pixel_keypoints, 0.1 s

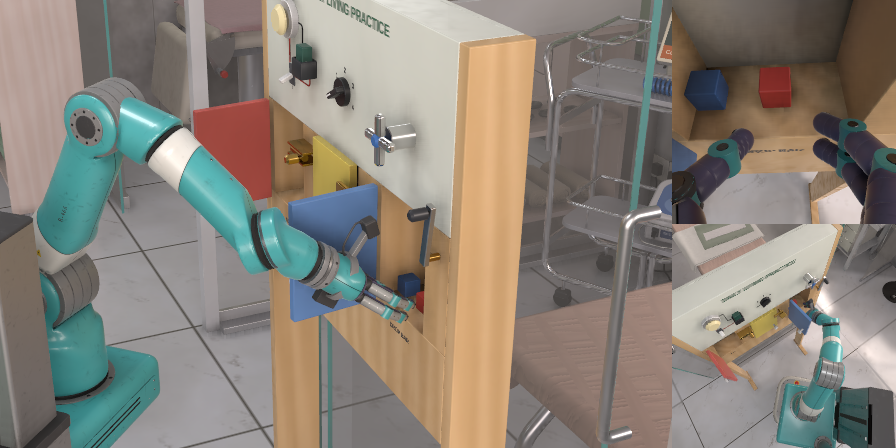R 80 105 1535, 75 37 55, 42 38 -83, 37, tips 0 -26 122, 10 25 123, -10 25 123. Camera 1766, 0 -91 -42

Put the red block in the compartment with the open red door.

R506552504555597506576626504t500501500i500500500m500500500
